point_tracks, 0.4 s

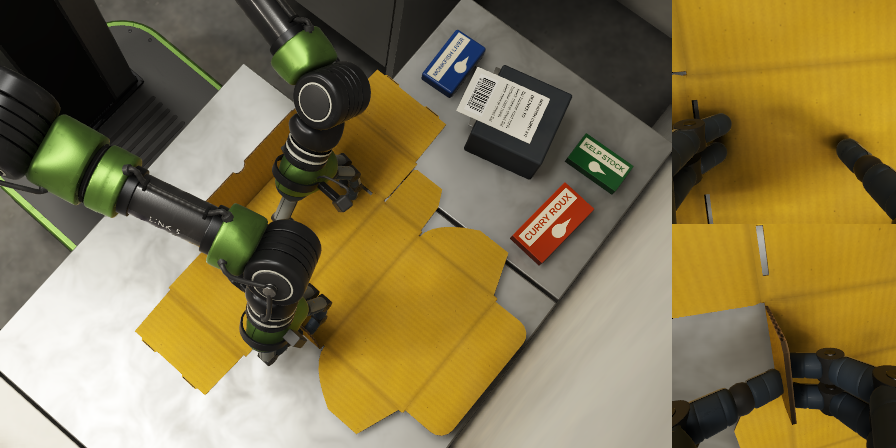R -46 144 1208, 27 21 94, 64 -77 -1, 0, tips 0 -7 128, 12 7 130, -12 8 130. L -21 -24 1277, 17 41 90, -78 62 -13, 80, tips 0 48 144, 12 -47 147, -12 -50 145. Base. Camera 2030, 1 -25 -97
0: (272.6, 318.4, 1.095)
1: (297.0, 333.1, 1.208)
2: (306.3, 322.0, 1.208)
3: (0.000, -0.007, 0.128)
4: (0.012, 0.007, 0.130)
5: (-0.012, 0.008, 0.130)
10: (303.7, 167.9, 1.169)
11: (293.7, 227.4, 1.270)
12: (346.9, 185.3, 1.284)
13: (0.000, 0.048, 0.144)
14: (0.012, -0.047, 0.147)
15: (-0.012, -0.050, 0.145)
base: (0.000, 0.000, 0.000)

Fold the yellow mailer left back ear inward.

0: (249.1, 296.6, 1.090)
1: (277.9, 315.4, 1.202)
2: (287.2, 304.2, 1.201)
3: (0.000, 0.003, 0.121)
4: (0.012, -0.001, 0.125)
5: (-0.012, -0.001, 0.125)
10: (302.4, 170.0, 1.188)
11: (293.6, 227.1, 1.290)
12: (345.2, 186.1, 1.302)
13: (0.000, 0.048, 0.145)
15: (-0.012, -0.047, 0.147)
